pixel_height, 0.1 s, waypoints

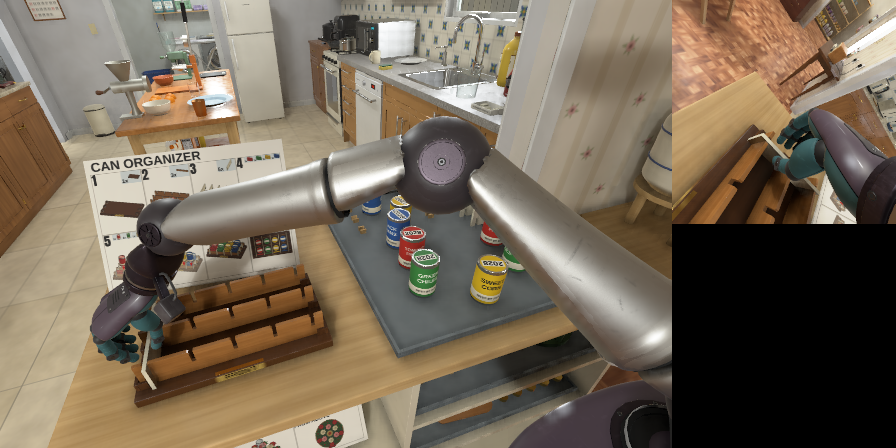R -335 454 330, -4 99 16, -88 4 -47, 19, tips 15 30 125, 21 64 125, 4 63 125, -13 64 122, -28 66 109. Base. Camera 528, -3 57 82, 100 5 0

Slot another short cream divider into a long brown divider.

R149316124500499499502t500499499i500501499m500502500r500502500l500502500 B500500500
